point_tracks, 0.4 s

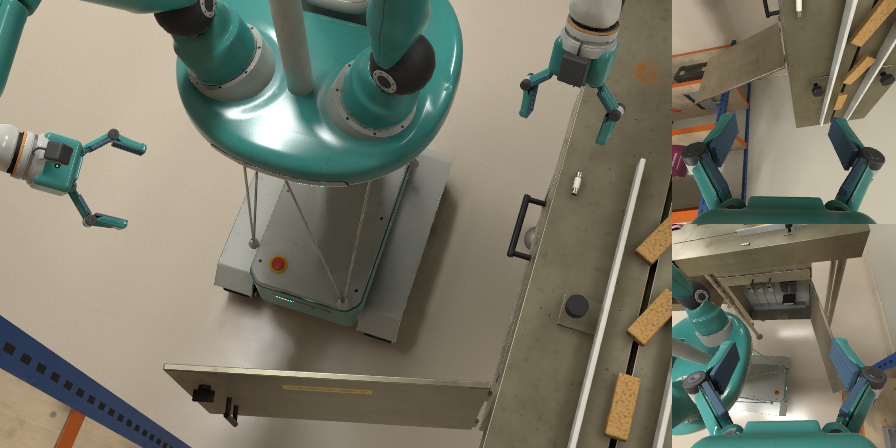R -276 -50 1224, 88 27 40, -19 96 -21, 96. L 307 -131 1198, -7 75 66, 86 38 -34, 96. Camera 2320, -6 -38 -92
0: (46.5, 161.4, 1.176)
1: (144.4, 147.3, 1.236)
2: (124.0, 227.3, 1.212)
10: (584.7, 47.6, 1.119)
11: (603.9, 140.8, 1.178)
12: (522.3, 111.8, 1.218)

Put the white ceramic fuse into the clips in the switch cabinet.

0: (46.6, 161.6, 1.176)
1: (144.4, 147.6, 1.236)
2: (124.0, 227.6, 1.212)
10: (574.0, 83.0, 1.161)
11: (581.4, 158.9, 1.241)
12: (545.9, 120.6, 1.283)
